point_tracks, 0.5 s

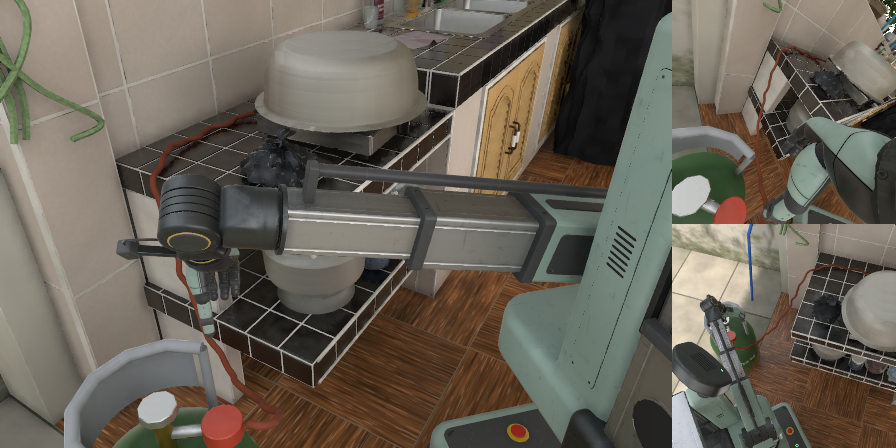R -182 126 787, 3 90 43, -7 -43 90, 75, tips 15 2 124, 21 92 125, 4 92 125, -12 93 122. Camera 1305, -1 -85 -53
0: (201.6, 235.7, 0.735)
1: (207.7, 327.4, 0.744)
2: (216.5, 290.7, 0.830)
3: (0.015, 0.002, 0.124)
4: (0.021, 0.092, 0.125)
5: (0.004, 0.092, 0.125)
6: (-0.012, 0.093, 0.122)

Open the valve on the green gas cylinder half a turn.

0: (138.9, 281.4, 0.687)
1: (144.3, 379.8, 0.692)
2: (161.8, 335.7, 0.779)
4: (0.021, 0.092, 0.126)
